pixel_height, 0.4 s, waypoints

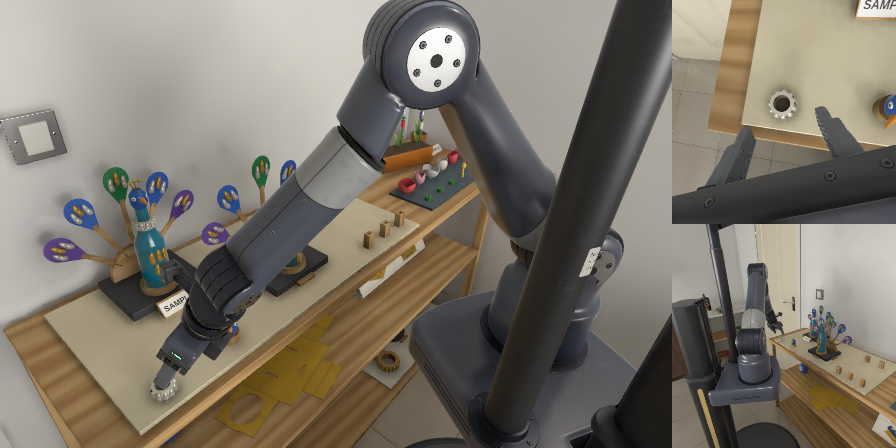R -232 530 449, -49 86 15, 30 0 95, 66. Base. Camera 625, 1 52 85, 100 -2 0

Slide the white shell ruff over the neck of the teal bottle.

R164383027500497500500 B500500500
